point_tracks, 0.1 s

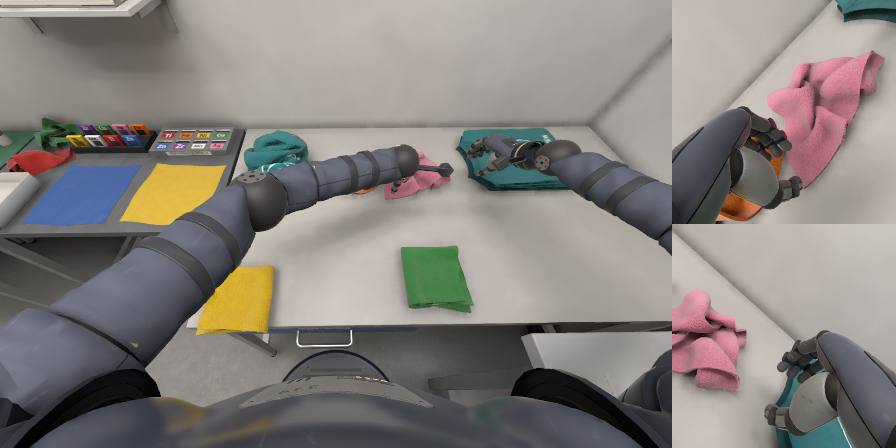R 410 -176 720, -6 29 96, -19 -94 27, 41, tips 15 19 124, 21 75 125, 4 75 125, -12 75 122, -28 77 109. L 175 -123 740, 1 49 87, -18 86 -48, 32, tips 15 -23 124, 21 -70 126, 4 -70 125, -12 -70 122, -27 -73 110. Base. Head 0 56. Camera 1428, 0 -56 -83
0: (504.5, 137.5, 0.605)
1: (478.6, 172.1, 0.712)
2: (471.6, 153.8, 0.728)
3: (0.015, 0.019, 0.124)
4: (0.021, 0.075, 0.125)
5: (0.004, 0.075, 0.125)
6: (-0.012, 0.075, 0.122)
7: (-0.028, 0.077, 0.109)
10: (402.1, 152.8, 0.636)
11: (392.6, 189.1, 0.728)
12: (393.7, 175.6, 0.753)
13: (0.015, -0.023, 0.124)
14: (0.021, -0.070, 0.126)
15: (0.004, -0.070, 0.125)
16: (-0.012, -0.070, 0.122)
17: (-0.027, -0.073, 0.110)
base: (0.000, 0.000, 0.000)
head: (-0.001, 0.976)

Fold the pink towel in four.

0: (491.9, 143.8, 0.621)
1: (465.9, 172.6, 0.733)
2: (460.5, 155.8, 0.743)
3: (0.015, 0.022, 0.124)
4: (0.021, 0.072, 0.125)
5: (0.004, 0.072, 0.125)
6: (-0.012, 0.072, 0.122)
7: (-0.028, 0.074, 0.109)
10: (402.1, 153.4, 0.645)
11: (392.3, 189.6, 0.736)
12: (394.8, 176.6, 0.761)
13: (0.015, -0.022, 0.124)
15: (0.004, -0.071, 0.126)
16: (-0.012, -0.071, 0.122)
17: (-0.027, -0.074, 0.110)
